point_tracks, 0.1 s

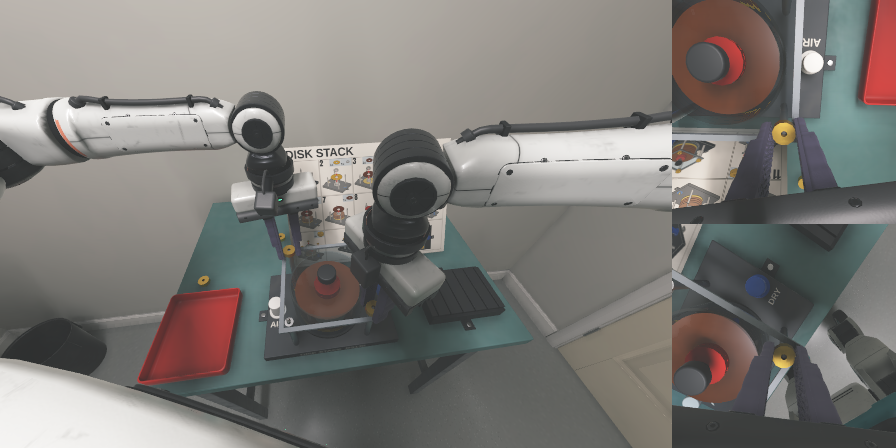R 64 140 379, 0 71 71, 51 61 -61, 23. L -98 54 468, 0 71 71, -95 21 -21, 24. Base. Head 15 45. Camera 1366, 0 -71 -71
0: (383.5, 264.6, 0.294)
1: (365.1, 295.4, 0.392)
2: (380.7, 316.6, 0.365)
10: (277.9, 205.2, 0.384)
11: (277.3, 251.5, 0.464)
12: (298.5, 246.6, 0.473)
base: (0.000, 0.000, 0.000)
head: (0.255, 0.783)

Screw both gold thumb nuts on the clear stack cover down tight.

0: (383.5, 264.6, 0.294)
1: (367.8, 290.9, 0.398)
2: (378.0, 321.9, 0.359)
10: (277.8, 205.2, 0.383)
11: (274.9, 248.6, 0.469)
12: (301.1, 249.4, 0.468)
